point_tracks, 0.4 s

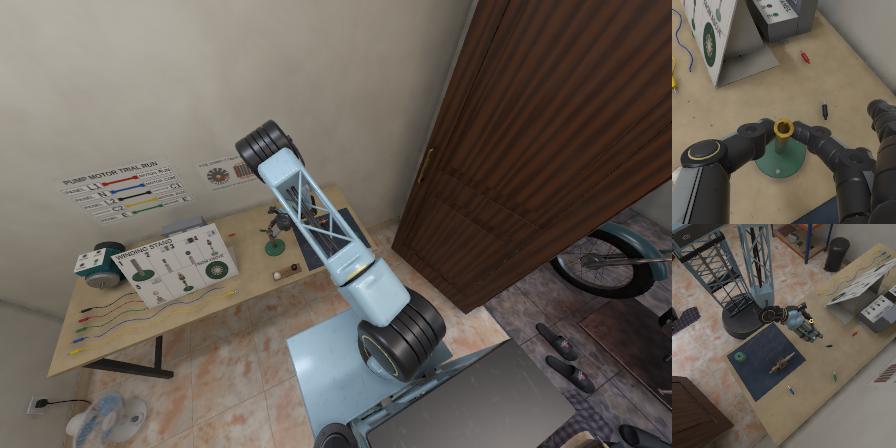R -335 24 1150, -74 36 56, 7 -79 61, 10, tips 0 -19 175, 30 96 176, 0 15 177, -30 95 176. Base. Camera 1091, 0 -62 -78
0: (284.2, 218.9, 1.083)
1: (269.0, 230.1, 1.141)
2: (270.5, 225.3, 1.159)
3: (0.000, -0.019, 0.175)
4: (0.030, 0.096, 0.176)
5: (0.000, 0.015, 0.177)
6: (-0.030, 0.095, 0.176)
base: (0.000, 0.000, 0.000)

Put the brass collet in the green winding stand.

0: (282.7, 220.3, 1.093)
1: (268.0, 230.4, 1.154)
2: (268.9, 227.3, 1.166)
3: (0.000, -0.010, 0.172)
4: (0.030, 0.095, 0.176)
5: (0.000, 0.001, 0.172)
